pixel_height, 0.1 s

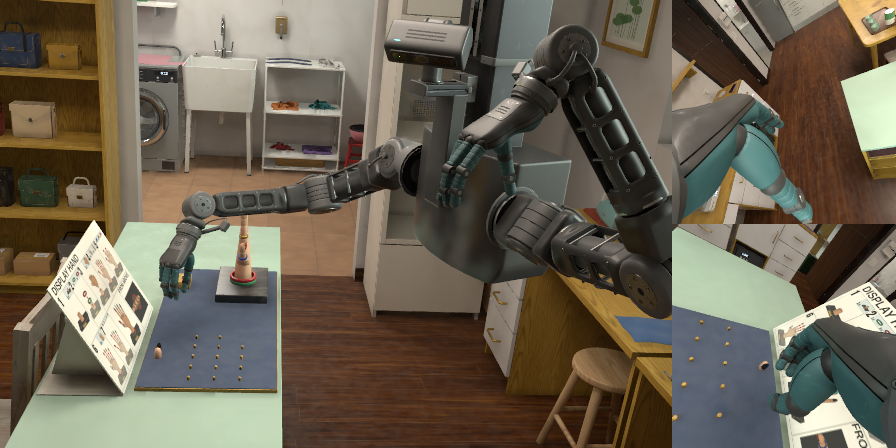R -340 829 1643, -1 100 -6, -39 -6 -92, 31, tips 15 24 124, 24 70 126, 6 70 125, -10 41 66. L 226 308 986, 0 100 0, 90 0 45, 96, tips 15 12 123, 21 -106 124, 4 -106 125, -13 -107 122. Base. Camera 980, 2 35 94, 100 -7 0

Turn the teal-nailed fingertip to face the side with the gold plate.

R166309123501489501501t500500500r500499499 L477190672500500500500 B500500500
